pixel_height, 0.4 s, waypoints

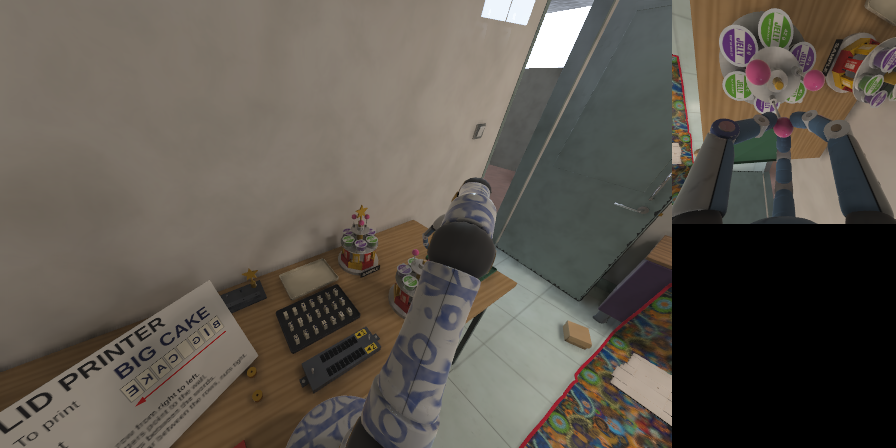R 344 500 615, -12 96 24, -26 -27 93, 18, tips 0 -17 146, 14 8 147, -15 8 147. Base. Camera 769, 0 55 84, 100 0 0

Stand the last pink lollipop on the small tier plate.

R432247268502500500485t500508497i488493494m512494494 B500500500
